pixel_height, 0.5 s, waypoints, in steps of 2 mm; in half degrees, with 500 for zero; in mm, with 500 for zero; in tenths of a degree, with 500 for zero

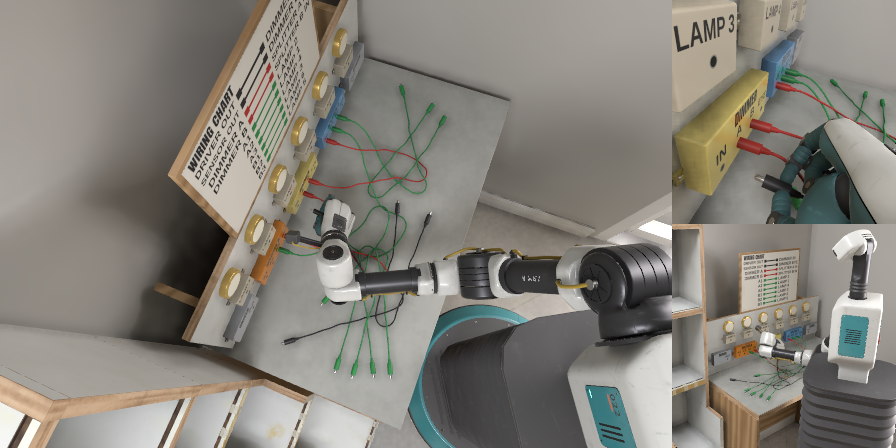R -104 1143 368, -37 87 32, 40 -16 90, 1, tips 18 34 106, 19 56 108, 6 45 63, -10 43 56, -22 42 51. Base. Camera 1985, -6 96 29, 100 6 0

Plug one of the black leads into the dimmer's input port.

R311210421500495500499t501506497i501495497m500500500r500500500l501499501 B500500501
